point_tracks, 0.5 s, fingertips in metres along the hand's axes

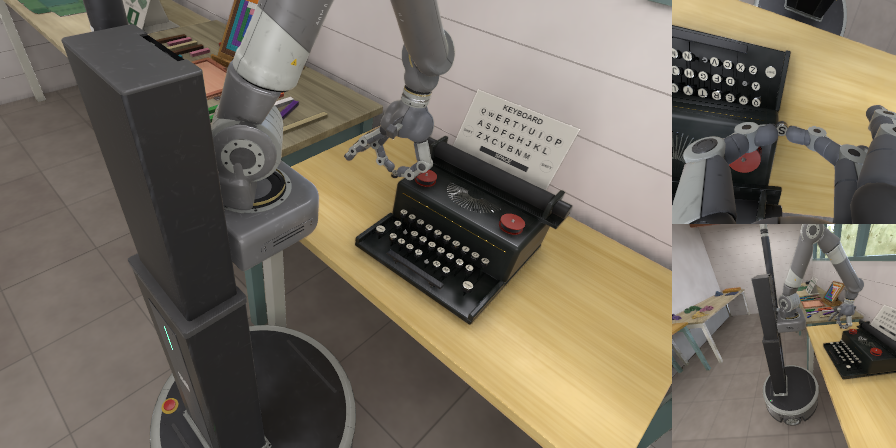R 139 -126 1062, -16 77 62, -81 -46 36, 9, tips 0 -20 158, 30 111 167, 0 13 160, -30 114 166. Base. Camera 784, 5 -74 -67
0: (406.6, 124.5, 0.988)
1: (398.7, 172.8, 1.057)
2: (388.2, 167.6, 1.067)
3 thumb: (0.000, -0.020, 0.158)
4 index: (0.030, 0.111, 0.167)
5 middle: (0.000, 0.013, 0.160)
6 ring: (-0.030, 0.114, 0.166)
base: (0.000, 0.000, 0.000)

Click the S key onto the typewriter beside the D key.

0: (417.9, 172.8, 0.979)
1: (407.4, 217.6, 1.048)
2: (400.2, 213.6, 1.056)
3 thumb: (0.000, -0.017, 0.157)
4 index: (0.030, 0.110, 0.167)
5 middle: (0.000, 0.009, 0.159)
6 ring: (-0.030, 0.116, 0.164)
